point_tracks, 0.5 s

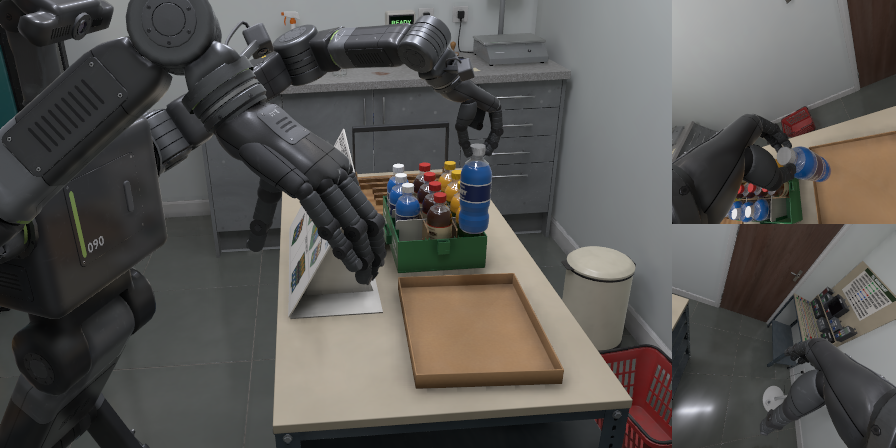R -21 23 590, 4 90 43, 92 13 -36, 96, tips 15 -12 123, 21 106 124, 4 106 125, -13 107 122, -28 104 102. L 258 -137 1178, 4 90 43, -93 19 -31, 21, tips 15 -30 124, 23 -66 125, 6 -65 125, -10 -42 56, -22 -42 51. Base. Camera 731, -4 -90 -43
0: (303.6, 120.5, 0.538)
1: (255.8, 239.0, 0.611)
2: (371.4, 257.6, 0.569)
3: (0.015, -0.012, 0.123)
4: (0.021, 0.106, 0.124)
5: (0.004, 0.106, 0.125)
6: (-0.013, 0.107, 0.122)
7: (-0.028, 0.104, 0.102)
10: (479.8, 82.2, 1.127)
11: (466.3, 149.4, 1.172)
12: (485.6, 146.1, 1.185)
13: (0.015, -0.030, 0.124)
14: (0.023, -0.066, 0.125)
15: (0.006, -0.065, 0.125)
16: (-0.010, -0.042, 0.056)
17: (-0.022, -0.042, 0.051)
base: (0.000, 0.000, 0.000)

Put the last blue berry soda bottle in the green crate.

0: (303.8, 120.8, 0.538)
1: (256.0, 239.2, 0.611)
2: (371.5, 257.8, 0.569)
10: (436.8, 69.7, 1.228)
11: (429.4, 131.6, 1.274)
12: (440.2, 129.4, 1.285)
13: (0.015, -0.041, 0.121)
14: (0.022, -0.059, 0.124)
15: (0.006, -0.060, 0.123)
16: (-0.011, -0.043, 0.055)
17: (-0.022, -0.042, 0.050)
